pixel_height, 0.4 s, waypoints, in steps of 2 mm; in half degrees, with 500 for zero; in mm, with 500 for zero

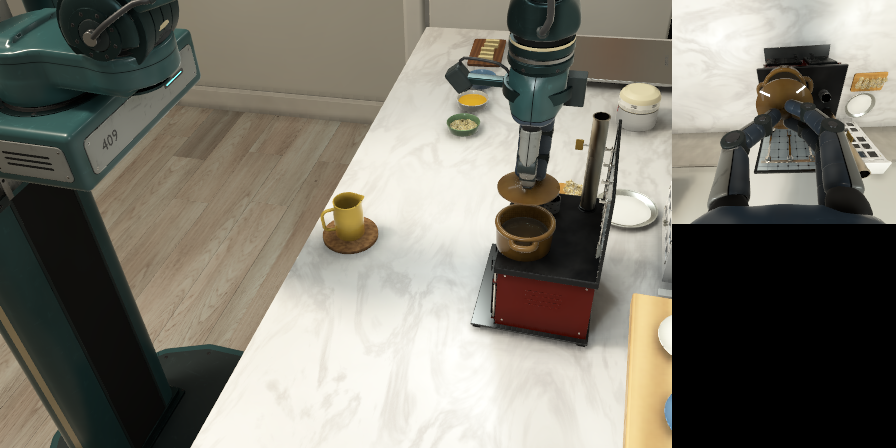R 160 447 604, 0 100 0, 34 0 94, 2, tips 0 -10 122, 10 8 123, -10 5 123. Camera 1436, -6 63 77, 99 10 0

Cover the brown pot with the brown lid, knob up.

R528195479498499486498t500509496i500491496m500494497
